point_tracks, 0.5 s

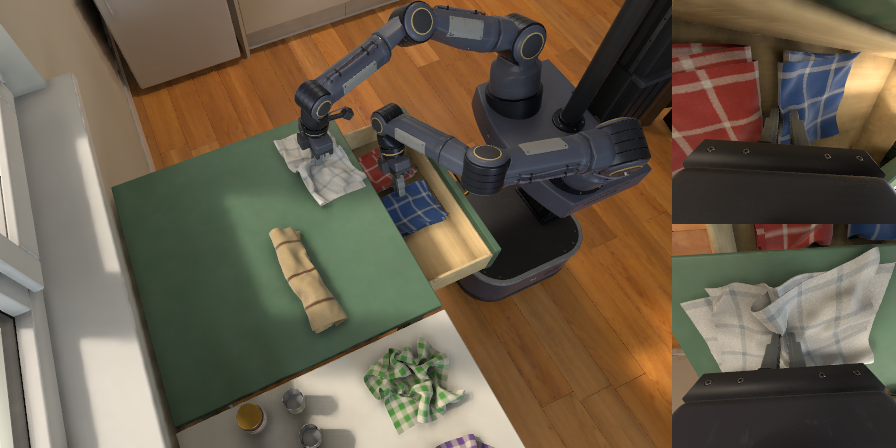R -52 -175 1291, -1 49 87, 45 78 -44, 10. L 183 -98 1379, 22 79 57, 35 48 -80, 15. Base. Camera 1867, -3 -48 -88
0: (314.1, 128.4, 1.186)
1: (313.2, 153.9, 1.297)
2: (318.0, 162.0, 1.284)
10: (392.4, 152.8, 1.310)
11: (401.3, 191.8, 1.365)
12: (395.8, 186.6, 1.393)
base: (0.000, 0.000, 0.000)

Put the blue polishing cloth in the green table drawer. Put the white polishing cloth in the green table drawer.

0: (314.2, 128.6, 1.186)
1: (313.6, 154.7, 1.296)
2: (317.6, 161.5, 1.285)
10: (394.0, 153.0, 1.301)
11: (400.3, 190.4, 1.369)
12: (394.7, 184.0, 1.394)
